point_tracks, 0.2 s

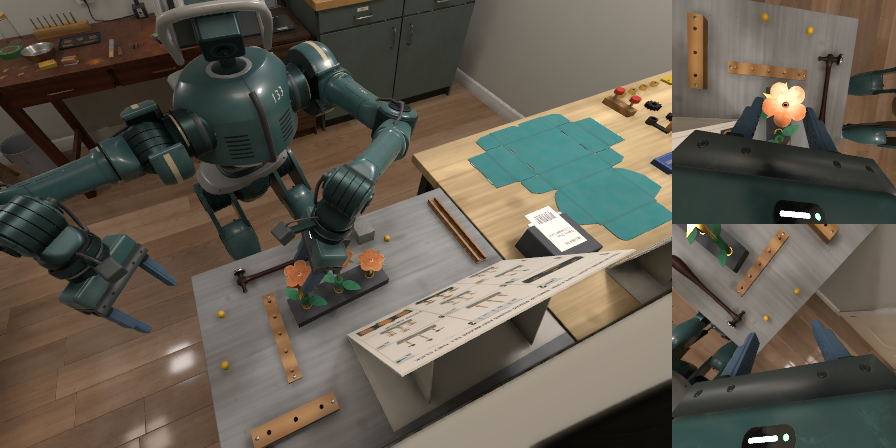R -303 132 541, 37 62 69, -20 78 -59, 74. L -59 89 603, -37 65 66, -28 -76 59, 56. Base. Camera 694, -2 -61 -79
0: (90.5, 263.6, 0.457)
1: (168.6, 276.9, 0.569)
2: (138.9, 329.0, 0.513)
10: (325.9, 229.3, 0.523)
11: (299.0, 253.9, 0.625)
12: (308.1, 288.3, 0.580)
base: (0.000, 0.000, 0.000)

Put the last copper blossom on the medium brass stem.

0: (90.3, 263.6, 0.457)
1: (168.5, 276.8, 0.569)
2: (138.8, 328.9, 0.513)
10: (326.5, 233.8, 0.533)
11: (300.4, 259.4, 0.632)
12: (308.5, 289.6, 0.592)
